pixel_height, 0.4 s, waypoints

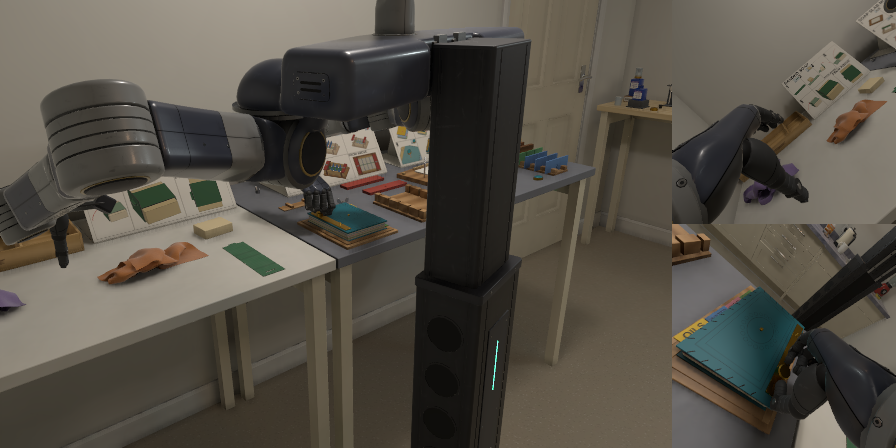R -55 544 1403, 3 100 -4, 67 -5 -74, 15, tips 17 26 107, 17 68 107, 7 44 74, -10 40 66, -22 39 59. L -480 360 873, -20 84 51, 30 55 -78, 96, tips 15 12 123, 21 -106 124, 4 -106 125, -13 -107 122, -28 -104 102. Base. Camera 583, -1 38 93, 100 2 0

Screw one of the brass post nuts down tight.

R319215039500500499495t501505500i501495501m500500500r500499499l500500500 L061231223t500500500 B500500500
